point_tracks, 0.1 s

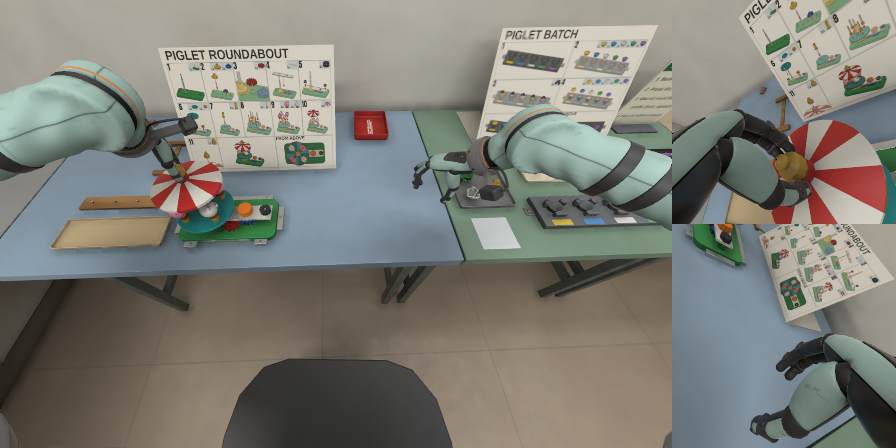R 205 -72 515, 1 55 84, -70 -59 39, 51, tips 13 8 105, 20 71 105, 5 71 106. L -310 -103 461, 2 55 83, 57 68 -46, 30, tips 13 -18 104, 20 -60 105, 5 -61 105. Base. Head 1 46. Camera 516, 0 -54 -84
0: (452.9, 143.6, 0.414)
1: (444.6, 198.7, 0.501)
2: (416.5, 181.0, 0.529)
3: (0.013, 0.008, 0.105)
4: (0.020, 0.071, 0.105)
5: (0.005, 0.071, 0.106)
10: (128.4, 110.5, 0.361)
11: (177.7, 177.0, 0.450)
12: (171.0, 161.9, 0.473)
13: (0.013, -0.018, 0.104)
14: (0.020, -0.060, 0.105)
15: (0.005, -0.061, 0.105)
base: (0.000, 0.000, 0.000)
head: (0.017, 0.803)

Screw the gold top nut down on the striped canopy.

0: (453.2, 143.7, 0.415)
1: (444.7, 198.7, 0.502)
2: (416.7, 181.0, 0.529)
3: (0.012, 0.008, 0.105)
4: (0.020, 0.070, 0.105)
10: (129.4, 108.9, 0.359)
11: (181.4, 174.0, 0.451)
12: (167.6, 161.8, 0.469)
13: (0.013, -0.017, 0.104)
15: (0.006, -0.061, 0.105)
